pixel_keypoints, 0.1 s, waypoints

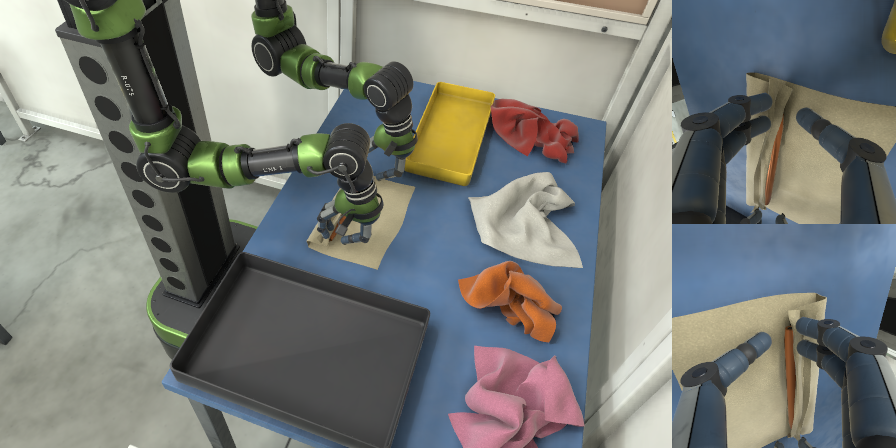R 4 21 1114, -35 50 79, -86 -50 -6, 22, tips 0 -20 145, 12 19 147, -12 19 146. L 87 -122 1238, -35 50 79, 86 50 6, 22, tips 0 20 145, 12 -19 147, -12 -19 146. Base. Camera 892, 0 -66 -75

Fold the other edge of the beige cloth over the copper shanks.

R525466495t500500500i500500500m500500500 L561368496547425497530409496t500500500i500500500m500500500 B500500500
